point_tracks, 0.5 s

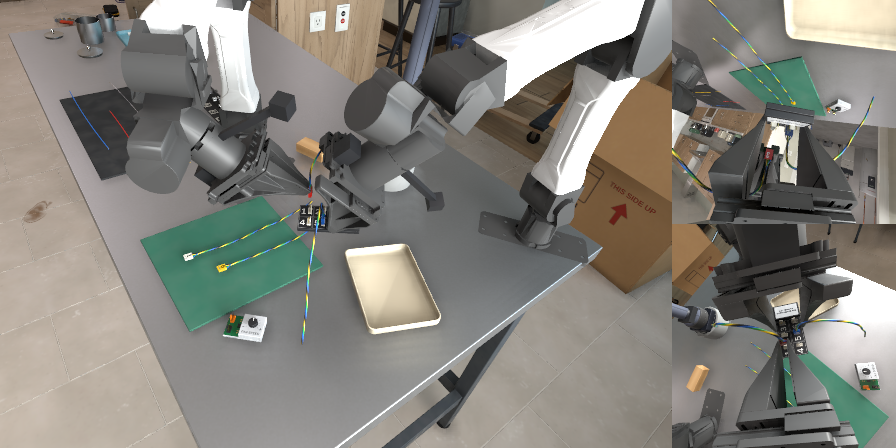R -46 -53 585, 66 51 55, -7 77 -63, 9. L 1 -13 616, -72 39 58, -5 79 -60, 44. Camera 533, 9 -73 -68
0: (233.2, 129.9, 0.518)
1: (303.0, 177.4, 0.594)
2: (300.5, 192.4, 0.576)
10: (402.0, 176.9, 0.546)
11: (334.4, 232.0, 0.596)
12: (336.6, 197.8, 0.635)

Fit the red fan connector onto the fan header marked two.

0: (244.9, 146.0, 0.530)
1: (313.3, 189.2, 0.604)
2: (312.1, 199.9, 0.592)
10: (402.1, 177.0, 0.546)
11: (334.7, 229.3, 0.599)
12: (336.5, 200.5, 0.632)
